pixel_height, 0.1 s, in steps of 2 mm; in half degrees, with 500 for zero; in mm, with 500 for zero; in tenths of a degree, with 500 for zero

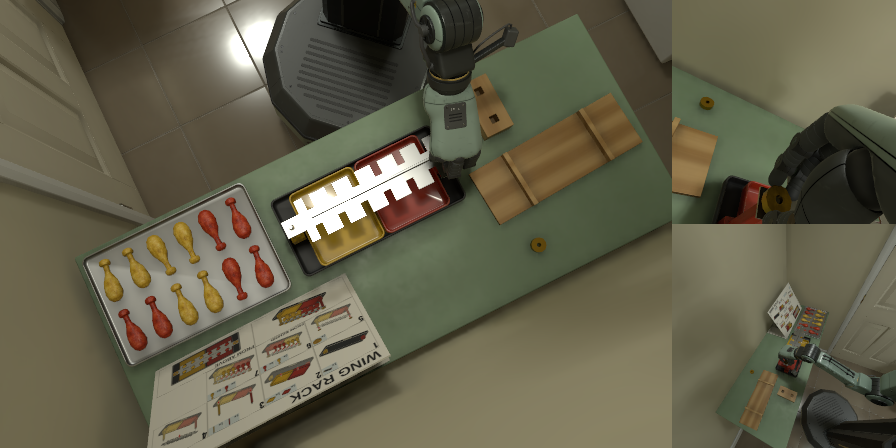R 188 1012 255, 0 100 0, 16 0 -99, 22, tips 19 35 148, 31 77 150, 7 75 150, -13 50 69. Base. Camera 2028, -1 99 12, 100 1 0

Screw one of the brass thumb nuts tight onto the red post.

R451145508500532501486t501509498i499495498m500496498r500501499 B500500500
